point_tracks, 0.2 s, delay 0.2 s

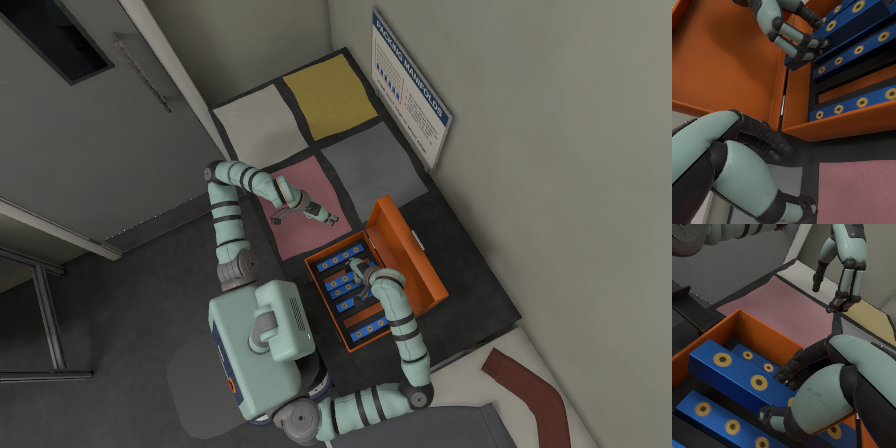R 46 156 1231, -21 44 87, -40 -85 33, 19, tips 13 24 104, 18 56 105, 3 56 105. L -41 -16 1264, 14 17 98, -93 -31 18, 43, tips 12 -11 104, 18 -67 105, 4 -67 105. Base. Camera 1319, -7 -33 -94
0: (361.3, 260.6, 1.126)
1: (353.2, 281.2, 1.224)
2: (347.7, 269.4, 1.237)
3: (0.013, 0.024, 0.104)
4: (0.018, 0.056, 0.105)
5: (0.003, 0.056, 0.105)
10: (314.5, 210.1, 1.147)
11: (312.1, 214.6, 1.270)
12: (331.4, 221.0, 1.258)
13: (0.012, -0.011, 0.104)
14: (0.018, -0.067, 0.105)
15: (0.004, -0.067, 0.105)
base: (0.000, 0.000, 0.000)

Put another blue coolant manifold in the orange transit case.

0: (356.7, 252.2, 1.163)
1: (348.3, 270.5, 1.263)
2: (344.8, 263.6, 1.271)
3: (0.016, 0.050, 0.093)
4: (0.017, 0.038, 0.099)
5: (0.004, 0.047, 0.101)
10: (314.5, 210.2, 1.147)
11: (312.1, 214.7, 1.270)
12: (331.5, 221.1, 1.258)
14: (0.018, -0.068, 0.105)
